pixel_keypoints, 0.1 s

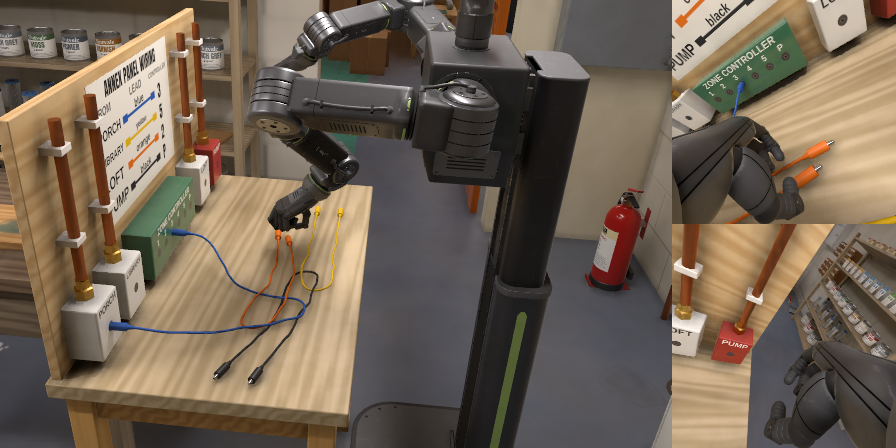R -137 -311 1605, -11 92 38, -81 -31 50, 12, tips 14 22 90, 14 57 92, 5 36 62, -8 33 56, -18 33 50. L -104 15 1435, -7 82 57, 97 -7 22, 12, tips 14 -22 91, 15 -56 91, 5 -37 63, -9 -33 55, -18 -32 50. Base. Camera 735, 4 -88 -47

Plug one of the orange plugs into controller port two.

R448239500450315499438310501t500500500i500501500m500500500r500500500l500500500 L453453510460520510444521509t500501500i500499500m500500500r500500500l500500500 B500500500
